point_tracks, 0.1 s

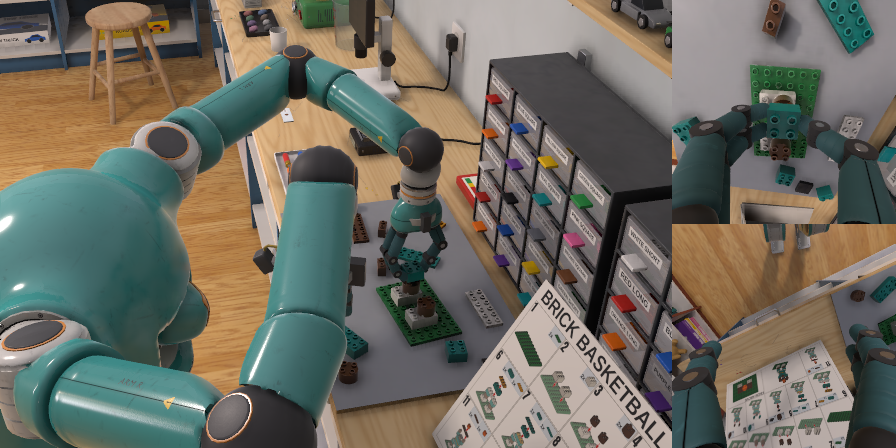R -11 146 985, 1 82 57, 18 -56 81, 126, tips 0 -75 146, 12 74 147, -12 74 147. L 135 76 1426, 0 83 56, 94 -19 28, 25, tips 0 21 145, 12 -22 146, -12 -22 146. Base. Camera 955, -1 -82 -57
0: (324.1, 265.0, 0.917)
1: (313.6, 387.3, 0.926)
2: (336.4, 304.4, 1.044)
3: (0.000, -0.075, 0.146)
4: (0.012, 0.074, 0.147)
5: (-0.012, 0.074, 0.147)
10: (415.8, 208.9, 1.358)
11: (423.7, 263.6, 1.432)
12: (400.1, 268.9, 1.419)
13: (0.000, 0.021, 0.145)
14: (0.012, -0.022, 0.146)
15: (-0.012, -0.022, 0.146)
base: (0.000, 0.000, 0.000)

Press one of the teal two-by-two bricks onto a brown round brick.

0: (324.2, 265.0, 0.917)
1: (313.7, 387.3, 0.927)
2: (336.5, 304.4, 1.044)
10: (416.1, 211.3, 1.362)
11: (419.7, 266.8, 1.433)
12: (403.8, 270.3, 1.424)
13: (0.000, -0.006, 0.132)
14: (0.012, 0.001, 0.137)
15: (-0.012, -0.001, 0.138)
